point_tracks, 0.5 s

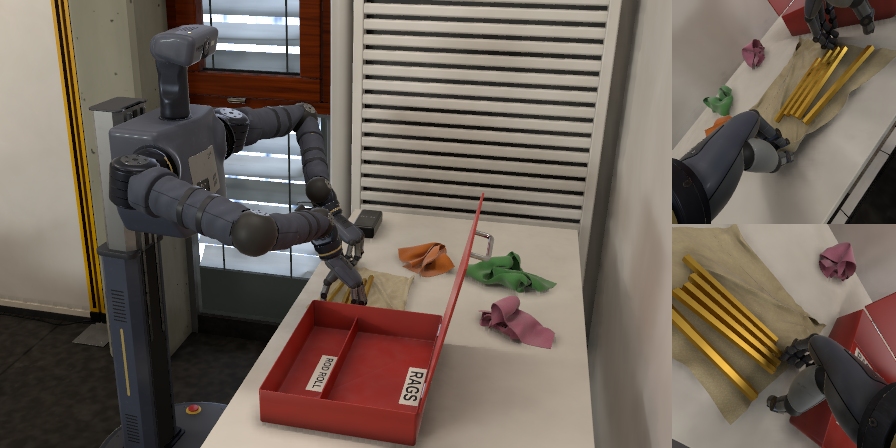R 7 202 1945, -28 91 30, 95 30 -3, 60, tips 15 9 125, 21 84 125, 4 84 125, -12 85 122, -27 87 110. L 28 114 2177, 2 93 36, -79 -21 58, 0, tips 15 -40 125, 21 -51 126, 4 -49 125, -13 -47 121, -27 -49 109. Base. Camera 1747, 0 -93 -38
0: (351.5, 260.9, 1.909)
1: (322.5, 299.7, 1.946)
2: (353.3, 309.3, 1.944)
3: (0.015, 0.009, 0.125)
4: (0.021, 0.084, 0.125)
5: (0.004, 0.084, 0.125)
6: (-0.012, 0.085, 0.122)
7: (-0.027, 0.087, 0.110)
10: (344.5, 223.6, 2.134)
11: (342.2, 263.1, 2.183)
12: (347.9, 264.9, 2.171)
13: (0.015, -0.040, 0.125)
14: (0.021, -0.051, 0.126)
15: (0.004, -0.049, 0.125)
16: (-0.013, -0.047, 0.121)
17: (-0.027, -0.049, 0.109)
base: (0.000, 0.000, 0.000)

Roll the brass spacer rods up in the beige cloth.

0: (353.0, 257.2, 1.930)
1: (324.2, 295.6, 1.967)
2: (354.7, 305.2, 1.965)
3: (0.015, 0.010, 0.124)
10: (344.6, 223.5, 2.134)
11: (342.2, 263.0, 2.183)
12: (347.9, 264.8, 2.171)
13: (0.016, -0.053, 0.121)
14: (0.020, -0.043, 0.123)
15: (0.004, -0.046, 0.124)
17: (-0.027, -0.050, 0.109)
